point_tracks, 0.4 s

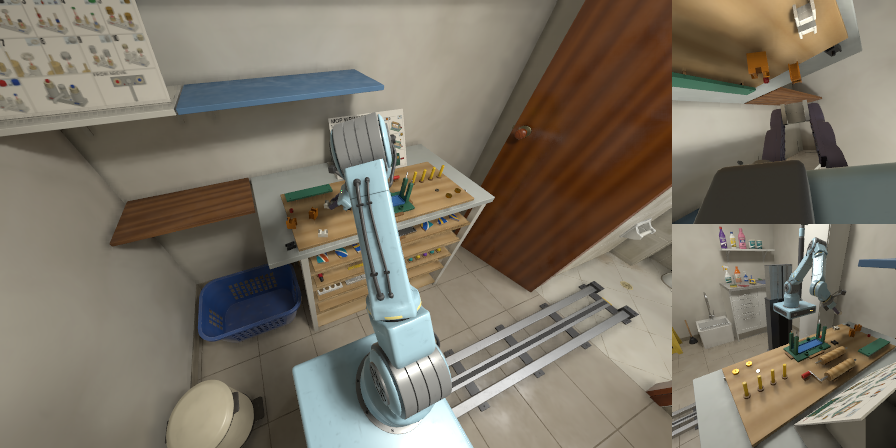R -8 -84 828, -68 43 59, -16 70 -69, 24. Base. Camera 1542, 0 -70 -72
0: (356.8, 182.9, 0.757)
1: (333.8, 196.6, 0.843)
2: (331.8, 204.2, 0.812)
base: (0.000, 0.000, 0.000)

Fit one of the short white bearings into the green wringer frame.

0: (370.4, 175.4, 0.734)
1: (350.5, 186.0, 0.839)
2: (345.5, 190.7, 0.819)
